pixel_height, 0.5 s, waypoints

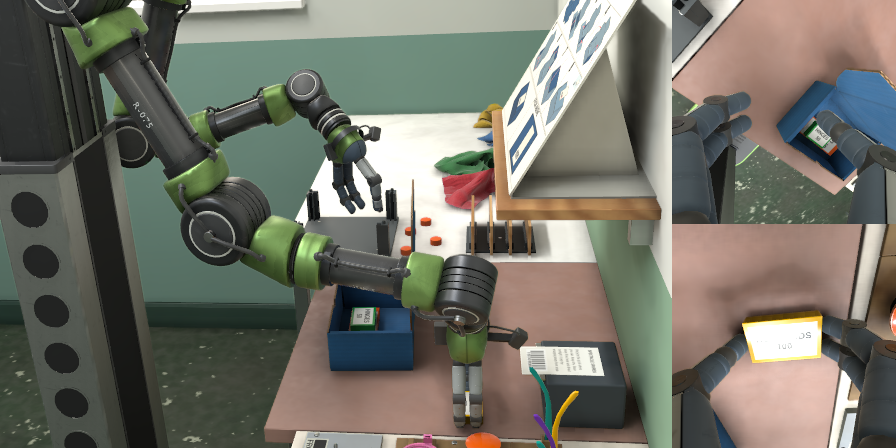R 146 759 1094, 0 100 0, -13 0 -99, 63, tips 0 -40 146, 12 40 147, -12 40 147. L 16 604 1528, 27 95 -16, 52 -28 -81, 59, tips 0 39 146, 12 -38 146, -12 -37 146. Base. Camera 776, -3 39 92, 100 7 0

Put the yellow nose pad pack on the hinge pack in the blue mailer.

R466375062500500500483t500512498i500491499m500491499 L365202172500500500501t500501500i500500500m500500500 B500500500
